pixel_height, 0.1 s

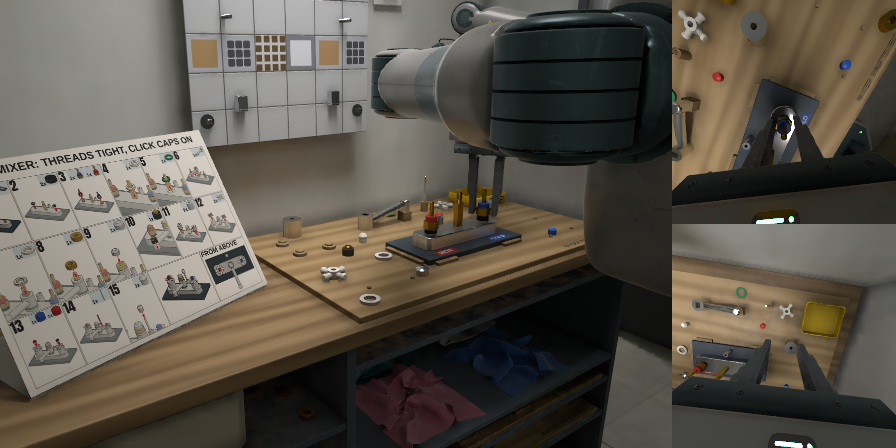R 302 190 1344, 0 100 0, 82 0 57, 49. L 312 322 1156, 0 100 0, 91 0 -42, 35. Base. Camera 398, 0 29 96, 100 0 0

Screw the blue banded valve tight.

R462133208 L482208076500449500500 B500500500
